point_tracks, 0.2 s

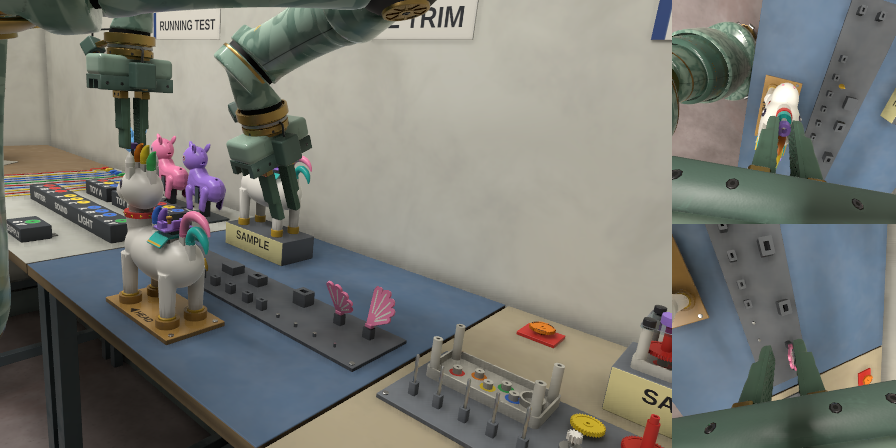R -76 -26 756, 16 86 49, 66 -46 59, 22. L -310 -128 780, -8 97 25, 67 -14 73, 13. Base. Camera 355, 8 -96 -25
0: (265.4, 127.9, 0.697)
1: (273.3, 211.5, 0.744)
2: (293.8, 198.9, 0.769)
10: (129.6, 56.6, 0.750)
11: (141.6, 139.0, 0.792)
12: (121.0, 139.3, 0.768)
base: (0.000, 0.000, 0.000)

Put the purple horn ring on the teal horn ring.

0: (265.5, 128.0, 0.697)
1: (273.4, 211.5, 0.744)
2: (293.8, 198.9, 0.769)
10: (129.4, 59.0, 0.751)
11: (137.6, 141.2, 0.789)
12: (124.8, 141.5, 0.774)
